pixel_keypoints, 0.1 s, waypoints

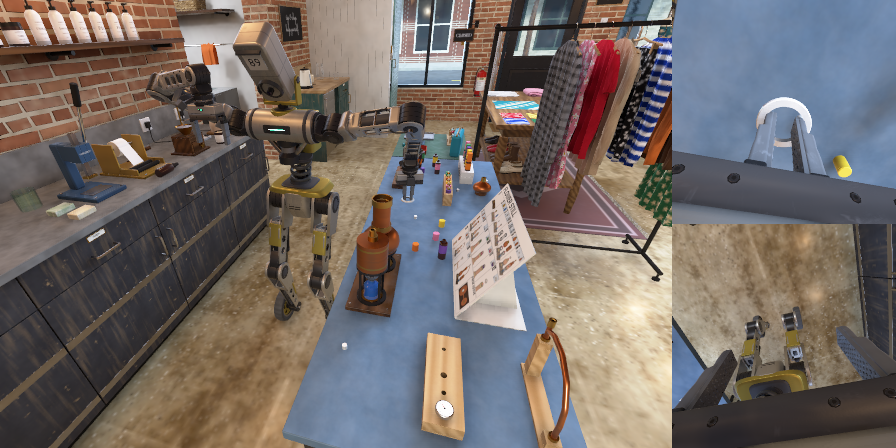R -428 -292 1133, 4 86 51, -93 -15 33, 110. L 321 -117 1453, 4 86 52, 100 -2 -5, 18. Base. Camera 751, -4 -86 -51

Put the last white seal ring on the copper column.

R369320501 L570416430575455436563458431 B500500500
